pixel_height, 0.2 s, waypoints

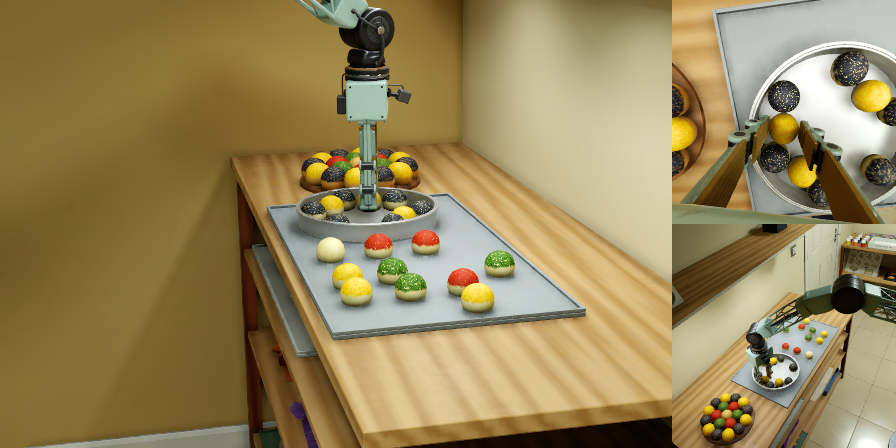R 54 583 2229, 0 100 0, -7 0 -100, 53. Base. Camera 630, -1 28 96, 100 2 0

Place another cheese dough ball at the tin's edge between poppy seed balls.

R368182073500500500500
